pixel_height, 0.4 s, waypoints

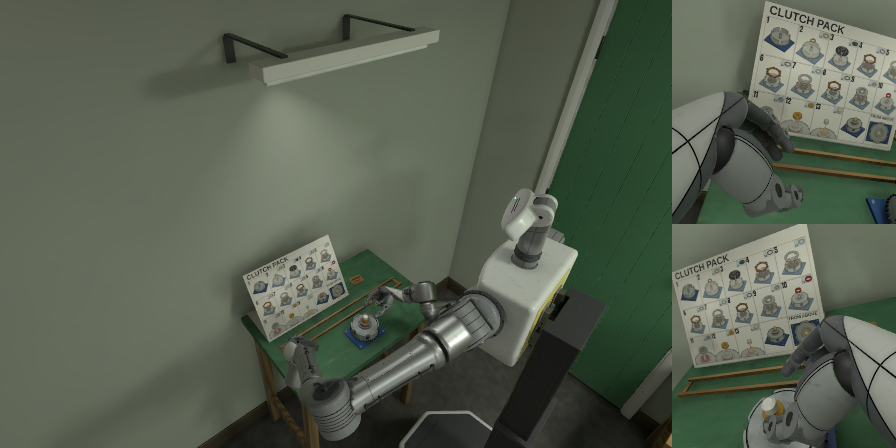R 132 1247 1071, -69 61 -38, -47 1 88, 31, tips 13 18 134, 16 83 136, 7 47 80, -11 44 71. L -113 1241 896, 45 67 59, 80 -1 -60, 36, tips 14 -24 134, 26 -77 135, 7 -77 135, -11 -43 71. Camera 1377, -1 61 80, 100 1 0

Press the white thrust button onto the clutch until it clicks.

R387293173500500500499t500500500i500500500m500500500r500500499 L307345136500500500501t500500500r500500500
